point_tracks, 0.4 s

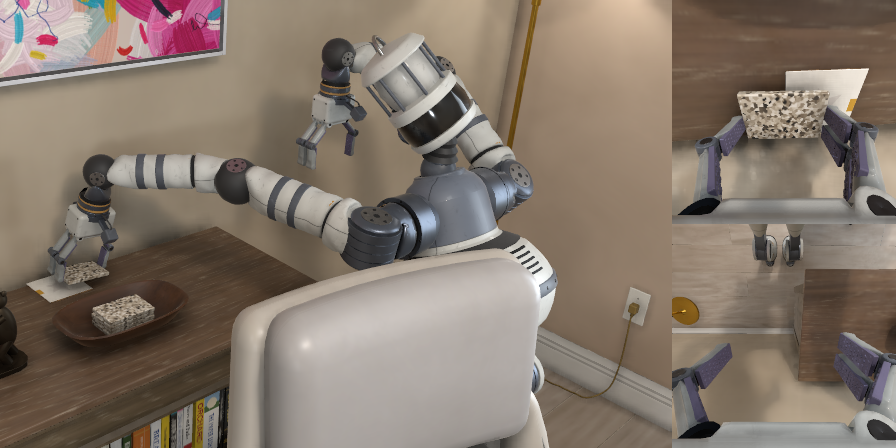R -17 -137 1865, -10 90 41, -68 24 -69, 120. L -531 90 1792, -32 83 46, -67 14 -73, 94. Camera 899, 9 -91 -41
0: (332.3, 106.0, 1.815)
1: (348.9, 153.4, 1.913)
2: (304.0, 165.9, 1.817)
10: (89.3, 218.1, 1.737)
11: (53.4, 271.5, 1.750)
12: (102.4, 261.5, 1.833)

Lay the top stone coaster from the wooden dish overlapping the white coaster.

0: (332.3, 106.1, 1.815)
1: (349.0, 153.5, 1.913)
2: (304.1, 166.0, 1.817)
10: (89.3, 219.7, 1.737)
11: (54.5, 272.6, 1.753)
12: (101.0, 263.0, 1.832)
